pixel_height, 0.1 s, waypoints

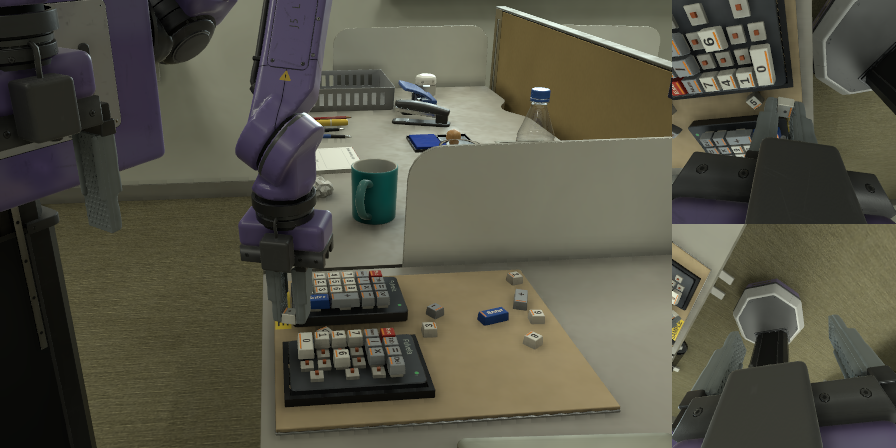R -206 195 422, 0 100 0, -57 0 -82, 94. L -55 410 683, 2 100 7, -97 0 23, 17. Base. Camera 466, 0 40 91, 100 1 0

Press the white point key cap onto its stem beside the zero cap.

R040238270 L305333064500464500498 B501500500
